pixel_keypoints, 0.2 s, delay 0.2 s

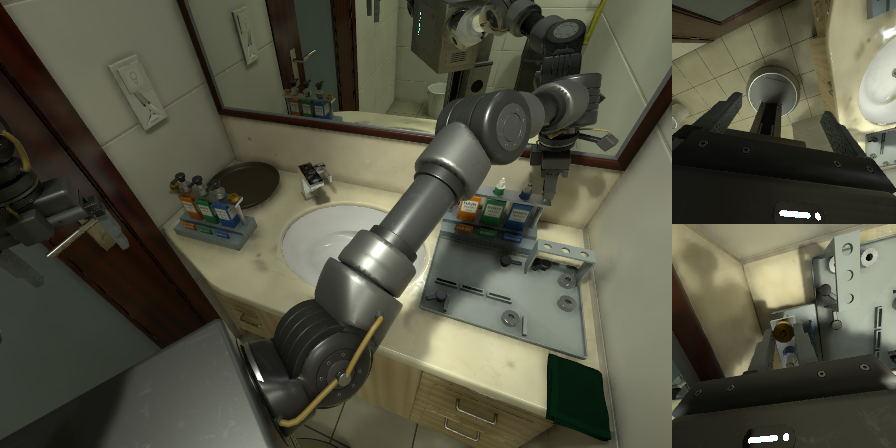R 504 -82 753, 28 73 63, -39 68 -62, 27. L -393 53 486, 9 70 71, 84 -44 33, 110. Base. Camera 690, -9 -70 -71

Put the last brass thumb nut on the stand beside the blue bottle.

R715385508708443504709458510 L183461500 B500500500
